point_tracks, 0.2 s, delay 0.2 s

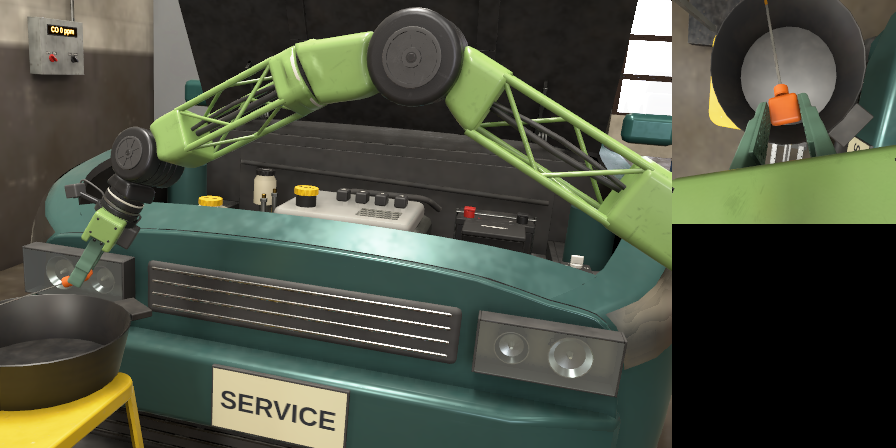R -433 93 1053, -54 83 16, -10 -25 96, 35. Base. Camera 1193, 6 -97 -24
0: (111.5, 219.5, 1.034)
1: (71.9, 284.3, 1.026)
2: (81.8, 273.2, 1.079)
base: (0.000, 0.000, 0.000)

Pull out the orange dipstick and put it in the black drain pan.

0: (112.9, 264.0, 1.052)
1: (74.2, 327.8, 1.045)
2: (83.8, 315.2, 1.097)
